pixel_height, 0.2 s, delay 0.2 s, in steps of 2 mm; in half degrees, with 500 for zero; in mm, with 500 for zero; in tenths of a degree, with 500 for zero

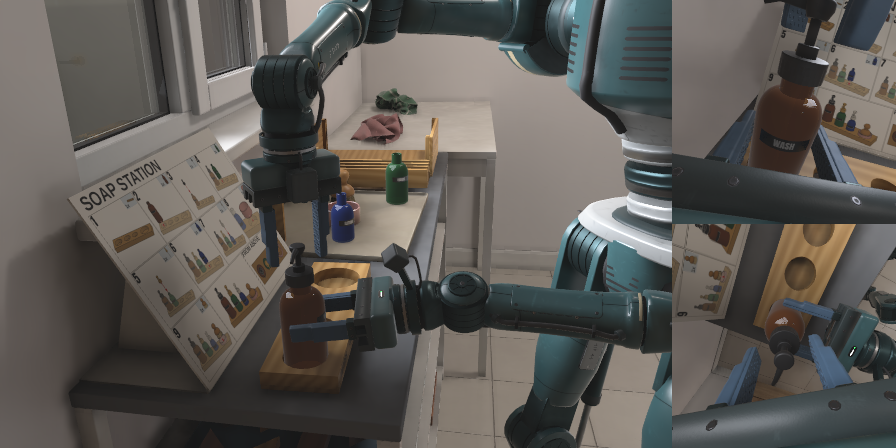R -63 295 706, 0 100 0, 91 0 42, 54. L -61 393 705, -99 12 8, 8 -1 100, 58. Base. Camera 1315, -2 35 94, 100 5 0

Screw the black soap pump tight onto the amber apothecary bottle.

R294231523500396500500 L303319461500500500490
